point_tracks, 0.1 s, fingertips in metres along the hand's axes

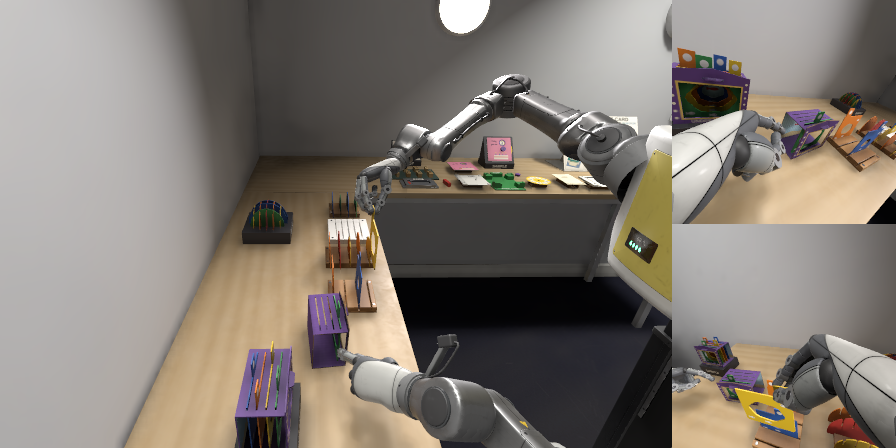R 94 -38 952, -5 97 -22, -99 -8 -9, 0, tips 17 43 134, 26 57 135, 6 57 134, -11 45 63. L 75 270 724, 10 23 97, 99 10 -13, 0, tips 27 -85 102, 31 -119 131, 6 -43 70, -10 -40 64. Base. Camera 1496, 2 -89 -46
0: (373.8, 163.2, 0.978)
1: (376.2, 208.2, 0.953)
2: (368.4, 207.5, 0.951)
3 thumb: (0.017, 0.043, 0.134)
4 index: (0.026, 0.057, 0.135)
5 middle: (0.006, 0.057, 0.134)
6 ring: (-0.011, 0.045, 0.063)
10: (374.1, 373.9, 0.608)
11: (379.3, 364.8, 0.723)
12: (368.9, 363.3, 0.725)
13 thumb: (0.027, -0.085, 0.102)
14 index: (0.031, -0.119, 0.131)
15 middle: (0.006, -0.043, 0.070)
16 ring: (-0.010, -0.040, 0.064)
base: (0.000, 0.000, 0.000)

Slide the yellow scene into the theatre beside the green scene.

0: (368.2, 153.3, 0.946)
1: (370.7, 199.5, 0.920)
2: (362.6, 198.8, 0.918)
3 thumb: (0.019, 0.056, 0.129)
4 index: (0.024, 0.051, 0.133)
5 middle: (0.007, 0.052, 0.132)
6 ring: (-0.011, 0.045, 0.061)
10: (374.2, 373.8, 0.608)
11: (379.4, 364.6, 0.723)
12: (369.0, 363.1, 0.725)
13 thumb: (0.028, -0.086, 0.103)
15 middle: (0.005, -0.043, 0.070)
